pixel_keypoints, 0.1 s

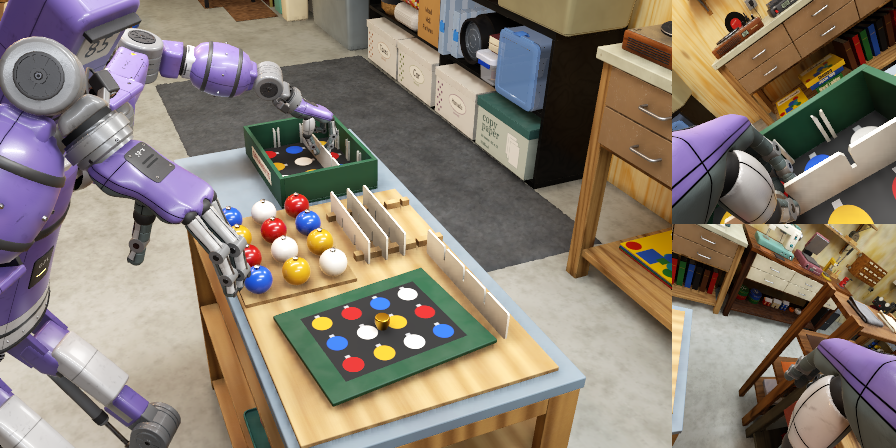R -152 40 729, 2 85 53, 96 13 -26, 96, tips 15 -12 123, 21 106 124, 4 106 125, -13 107 122. L -35 -185 1749, 9 84 53, -91 28 -29, 11, tips 15 -34 124, 24 -59 126, 6 -60 125, -10 -42 58. Base. Camera 825, -2 -85 -53

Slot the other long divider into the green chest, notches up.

L480317499478388499491382500t500502500i500497500m500498500r500501505 B500500500
